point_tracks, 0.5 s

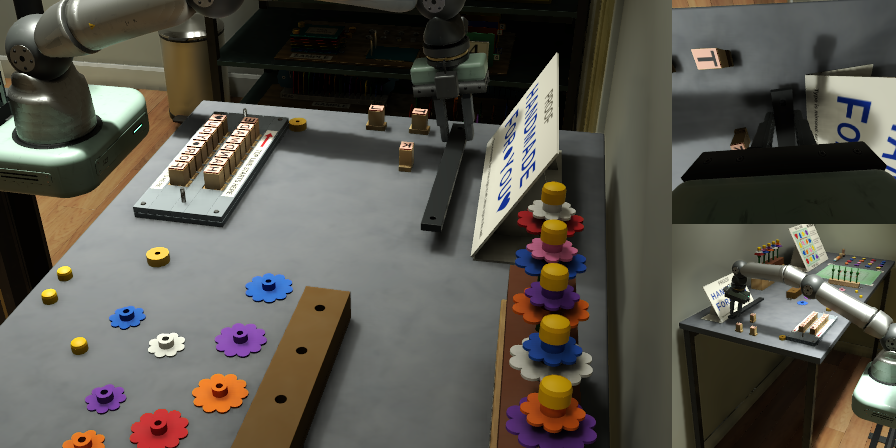R 192 -145 1384, 18 85 49, 95 -3 -31, 27. Base. Camera 668, -3 -85 -53
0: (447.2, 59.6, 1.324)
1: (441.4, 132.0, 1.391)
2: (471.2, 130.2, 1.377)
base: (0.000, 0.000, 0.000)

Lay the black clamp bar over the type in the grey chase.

0: (440.3, 44.3, 1.315)
1: (443.3, 117.5, 1.377)
2: (456.0, 116.7, 1.371)
